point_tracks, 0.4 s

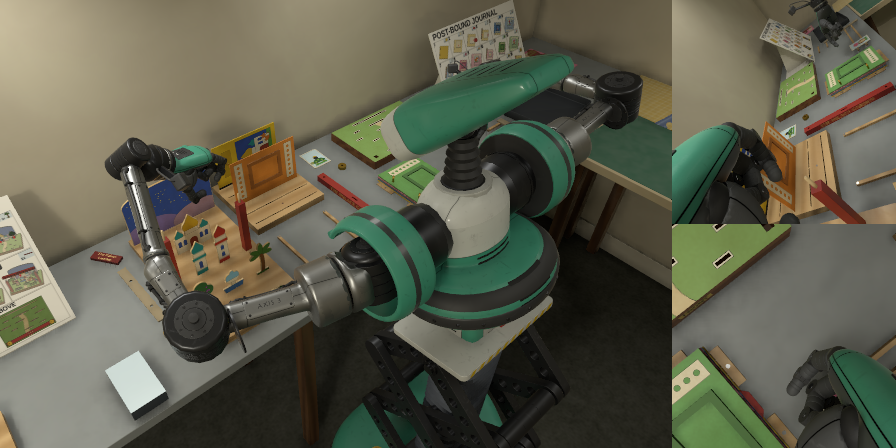R 331 -223 1545, -49 87 5, 34 13 93, 41, tips 16 8 118, 15 84 117, 6 44 74, -10 40 66, -21 39 59. L -261 -74 1150, 16 56 82, -56 73 -39, 17, tips 17 -24 107, 17 -69 108, 6 -43 74, -10 -41 66, -21 -39 60. Base. Camera 992, 0 -73 -68
0: (474.2, 105.9, 1.539)
1: (451.3, 140.6, 1.517)
2: (454.3, 146.4, 1.574)
3: (0.016, 0.008, 0.118)
4: (0.015, 0.084, 0.117)
5: (0.006, 0.044, 0.074)
6: (-0.010, 0.040, 0.066)
7: (-0.021, 0.039, 0.059)
10: (189.0, 149.3, 1.052)
11: (204.6, 193.7, 1.143)
12: (216.2, 181.3, 1.157)
13: (0.017, -0.024, 0.107)
14: (0.017, -0.069, 0.108)
15: (0.006, -0.043, 0.074)
16: (-0.010, -0.041, 0.066)
17: (-0.021, -0.039, 0.060)
base: (0.000, 0.000, 0.000)

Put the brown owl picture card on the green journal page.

0: (471.3, 105.5, 1.545)
1: (460.6, 145.1, 1.518)
2: (454.9, 147.1, 1.577)
3: (0.015, 0.010, 0.116)
4: (0.015, 0.083, 0.117)
6: (-0.010, 0.041, 0.066)
10: (189.0, 149.3, 1.052)
11: (204.6, 193.8, 1.143)
12: (216.2, 181.2, 1.157)
15: (0.006, -0.043, 0.073)
